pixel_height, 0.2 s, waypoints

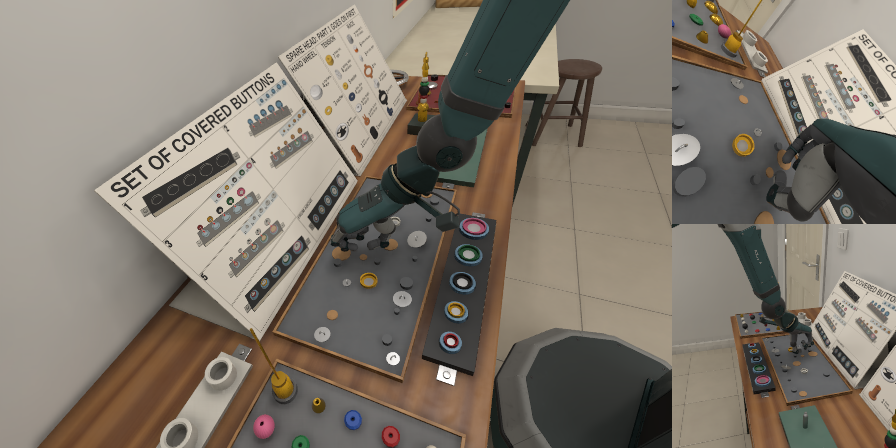R -5 447 409, -5 99 14, -100 -4 -5, 6, tips 18 32 106, 18 62 107, 6 44 74. Camera 474, -8 68 73, 99 12 0

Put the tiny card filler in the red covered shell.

R362250020500500500501t500499500i500500500m500500500
